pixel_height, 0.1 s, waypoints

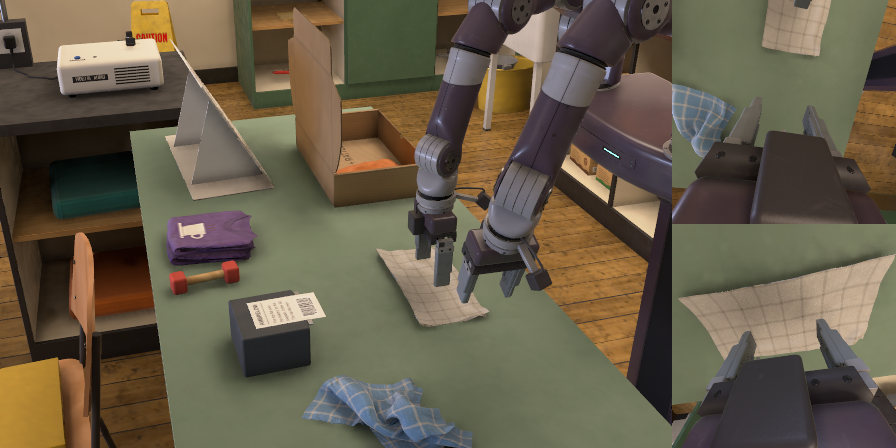R 171 772 1299, 0 100 1, -25 -1 97, 88. L 223 673 1062, -10 93 36, 97 1 24, 60. Base. Camera 815, 0 47 89, 100 1 0

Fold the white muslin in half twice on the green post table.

R430277017499500500500 L484288142500500500500 B500500500
